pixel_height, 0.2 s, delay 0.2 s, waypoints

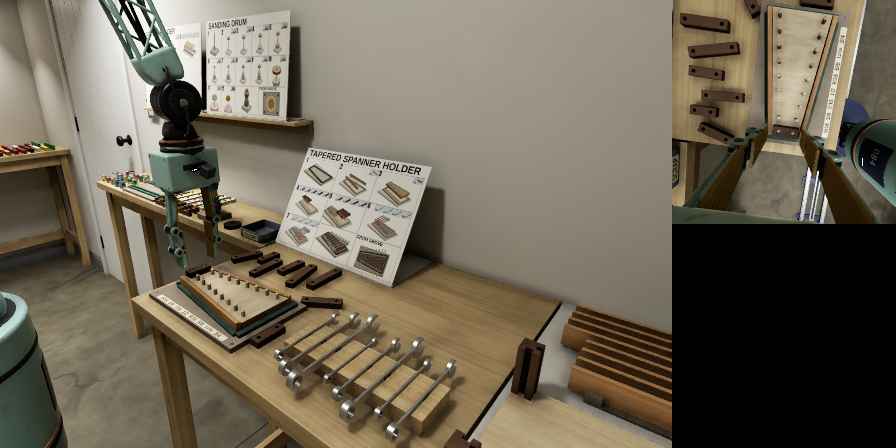R -325 394 891, 1 100 1, -66 1 -75, 65. Base. Camera 481, 0 34 94, 100 1 0

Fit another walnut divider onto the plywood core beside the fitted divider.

R228238097500500500513 B500500500
